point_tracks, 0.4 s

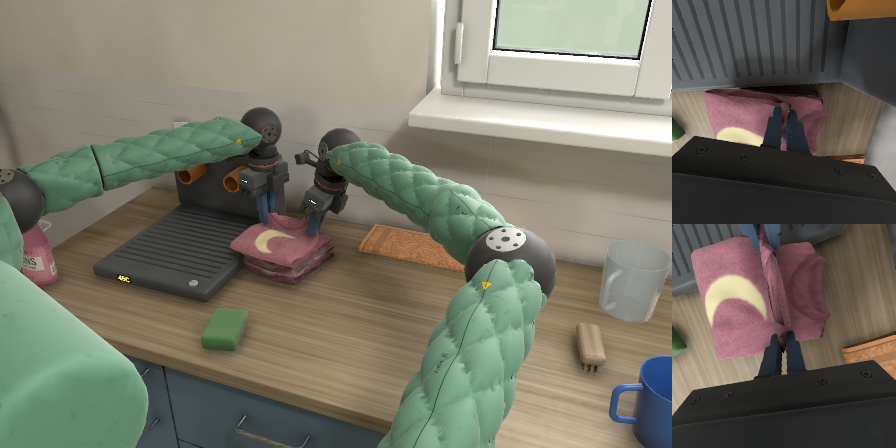R -49 10 1346, -28 74 61, 48 -44 76, 8. L -157 -19 1404, 0 88 48, 64 -37 67, 8. Camera 744, -2 -88 -47
0: (327.4, 184.5, 1.273)
1: (308.9, 230.5, 1.335)
2: (315.5, 224.7, 1.356)
10: (262.4, 165.9, 1.347)
11: (270.1, 212.5, 1.414)
12: (261.2, 217.0, 1.395)

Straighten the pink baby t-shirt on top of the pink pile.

0: (327.6, 184.7, 1.274)
1: (309.7, 230.2, 1.338)
2: (315.3, 225.3, 1.356)
10: (263.1, 166.4, 1.349)
11: (270.4, 212.9, 1.416)
12: (262.1, 217.2, 1.398)
